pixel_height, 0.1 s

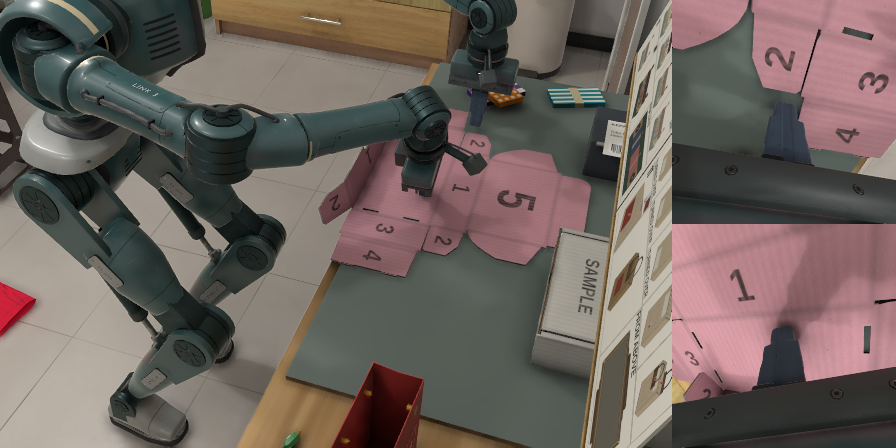R 150 827 1011, 11 94 33, -30 35 -89, 0. L 257 816 1202, -1 100 0, -94 -1 34, 0. Base. Camera 851, 0 67 75, 100 0 0

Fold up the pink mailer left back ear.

R424194010499500501500 L477121027500500499500 B500500500
